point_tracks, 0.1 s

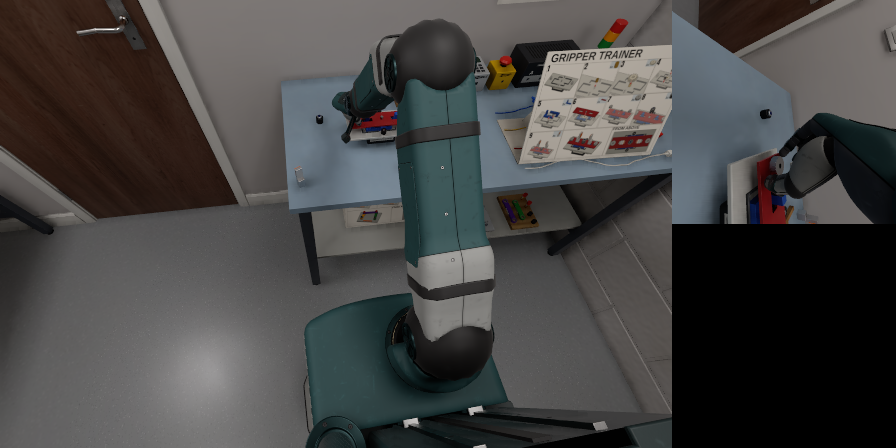R 49 -317 938, 34 12 93, -67 -67 33, 19, tips 15 23 125, 15 70 125, 6 43 75. Base. Camera 751, 0 -49 -87
0: (338.0, 97.0, 0.826)
1: (355.9, 120.4, 0.932)
2: (346.9, 113.1, 0.945)
3: (0.015, 0.023, 0.125)
4: (0.015, 0.070, 0.125)
5: (0.006, 0.043, 0.075)
base: (0.000, 0.000, 0.000)

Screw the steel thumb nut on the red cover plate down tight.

0: (338.3, 97.1, 0.829)
1: (355.2, 119.6, 0.936)
2: (348.2, 113.9, 0.946)
3: (0.015, 0.030, 0.125)
4: (0.015, 0.067, 0.126)
